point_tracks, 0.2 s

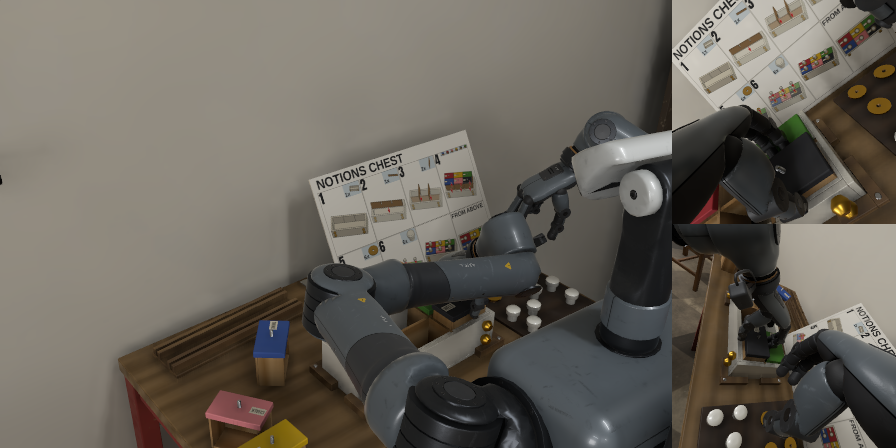R 373 17 1424, -1 87 49, -100 2 -7, 43, tips 17 17 124, 26 77 125, 6 77 124, -13 40 67. L 228 142 1417, 0 86 50, 61 40 -69, 53, tips 16 -9 124, 26 -78 125, 6 -78 125, -13 -42 58. Base. Camera 936, 0 -87 -50
0: (544.8, 173.8, 1.365)
1: (551.8, 231.6, 1.426)
2: (518.6, 232.5, 1.422)
3: (0.017, 0.017, 0.124)
4: (0.026, 0.077, 0.125)
5: (0.006, 0.077, 0.124)
6: (-0.013, 0.040, 0.067)
10: (463.7, 244.7, 1.356)
11: (472.8, 309.1, 1.392)
12: (444.4, 290.8, 1.442)
13: (0.016, -0.009, 0.124)
14: (0.026, -0.078, 0.125)
15: (0.006, -0.078, 0.125)
16: (-0.013, -0.042, 0.058)
base: (0.000, 0.000, 0.000)

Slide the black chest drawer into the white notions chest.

0: (544.8, 173.7, 1.365)
1: (551.9, 231.6, 1.426)
2: (518.5, 232.4, 1.421)
3: (0.017, 0.016, 0.123)
5: (0.006, 0.076, 0.125)
6: (-0.013, 0.040, 0.066)
10: (463.9, 242.8, 1.355)
11: (473.3, 307.6, 1.389)
12: (444.3, 288.8, 1.441)
13: (0.016, -0.008, 0.124)
14: (0.026, -0.079, 0.125)
15: (0.006, -0.079, 0.124)
16: (-0.013, -0.041, 0.059)
